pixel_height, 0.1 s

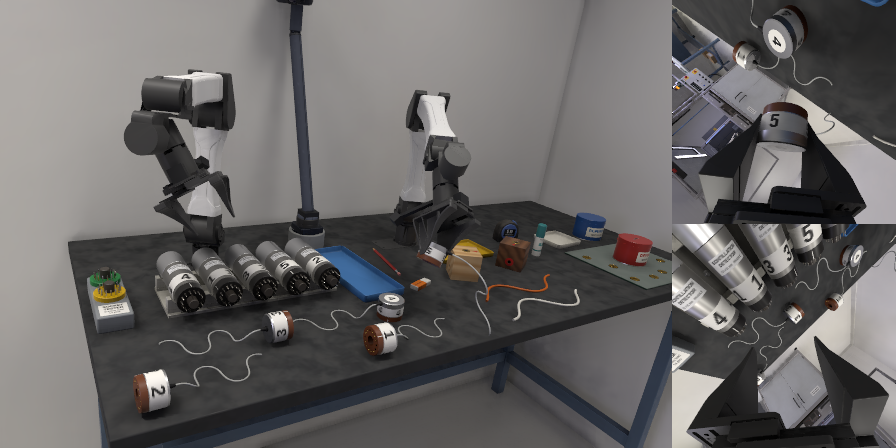R -201 342 937, 52 83 -19, 85 -50 17, 75. L 243 404 1026, -1 64 -77, 79 48 39, 54. Camera 541, 3 33 94, 100 -10 0

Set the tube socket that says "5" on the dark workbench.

R194224185492495508500 L431257124509495490490
